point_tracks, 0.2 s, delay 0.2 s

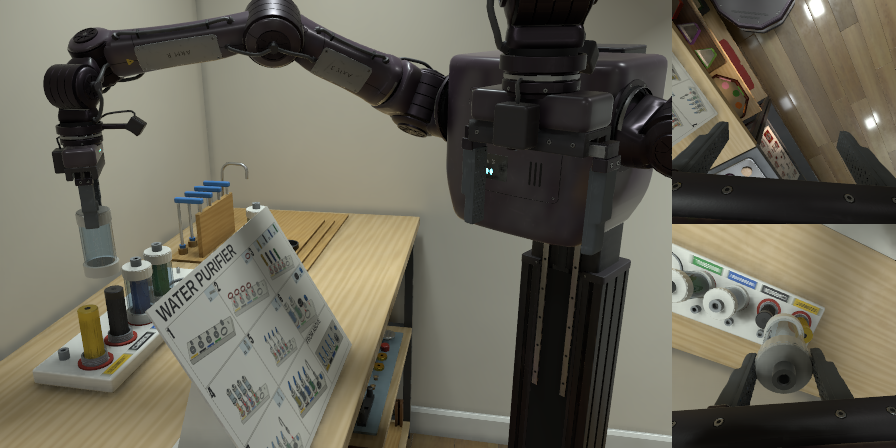R -398 -14 1028, 3 95 32, 24 30 -92, 52. L 178 -1 576, 2 95 32, 68 22 -70, 110. Base. Camera 1363, -2 -95 -32
0: (81.4, 142.2, 0.990)
1: (95.3, 208.3, 1.062)
2: (90.3, 221.1, 0.995)
10: (538.9, 90.0, 0.538)
11: (596.9, 239.3, 0.531)
12: (469.6, 208.0, 0.622)
base: (0.000, 0.000, 0.000)

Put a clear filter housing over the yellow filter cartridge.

0: (81.6, 141.6, 0.991)
1: (95.1, 208.5, 1.058)
2: (90.8, 219.5, 1.000)
10: (539.3, 89.3, 0.539)
11: (597.3, 238.3, 0.531)
12: (470.0, 207.3, 0.622)
base: (0.037, 0.027, 0.000)
